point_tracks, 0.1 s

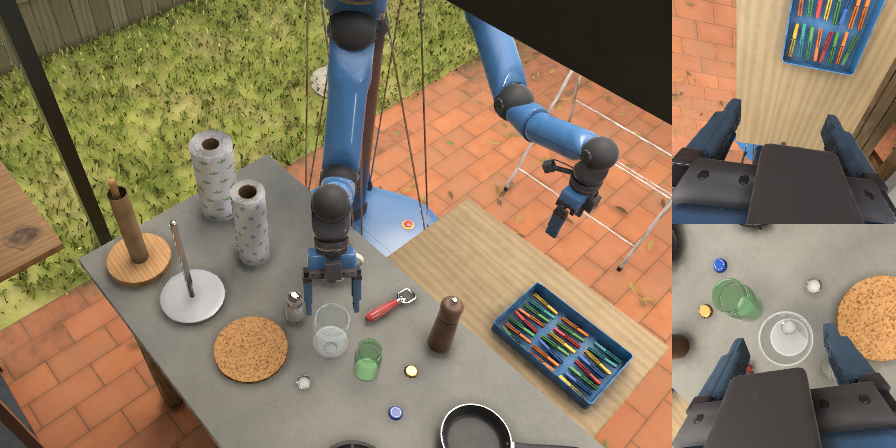R -7 169 1220, 1 94 34, -100 5 -9, 86. L 557 -8 1443, -4 64 77, -75 49 -45, 94. Base. Camera 1182, 4 -64 -77
0: (330.5, 251.0, 1.180)
1: (357.0, 303.5, 1.225)
2: (305.6, 306.5, 1.215)
10: (581.5, 185.8, 1.350)
11: (550.1, 231.4, 1.417)
12: (577.1, 208.5, 1.468)
base: (0.000, 0.000, 0.000)

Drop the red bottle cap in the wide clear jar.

0: (330.4, 241.7, 1.168)
1: (359.1, 294.9, 1.213)
2: (303.5, 298.1, 1.204)
